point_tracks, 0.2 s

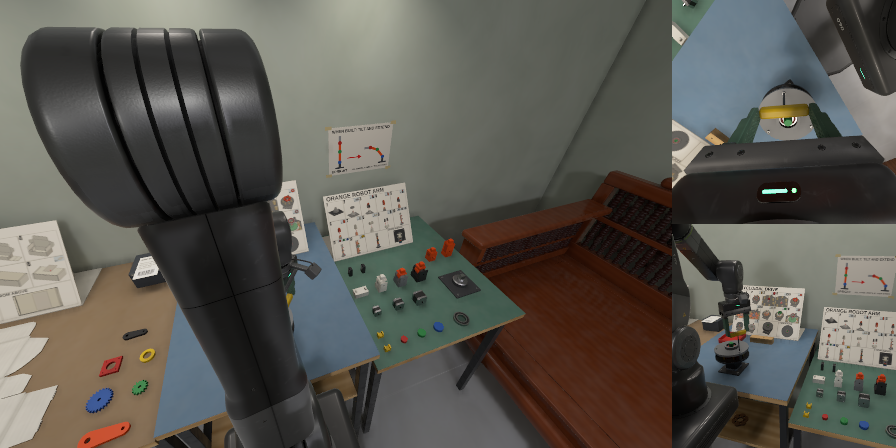R -128 198 648, 0 81 59, -24 57 -78, 71. Base. Camera 739, 0 -81 -58
0: (277.5, 268.2, 0.578)
1: (290.6, 288.2, 0.684)
2: (276.0, 317.6, 0.612)
base: (0.000, 0.000, 0.000)

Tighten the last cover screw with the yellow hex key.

0: (277.5, 268.1, 0.578)
1: (294.4, 291.6, 0.675)
2: (272.0, 314.1, 0.620)
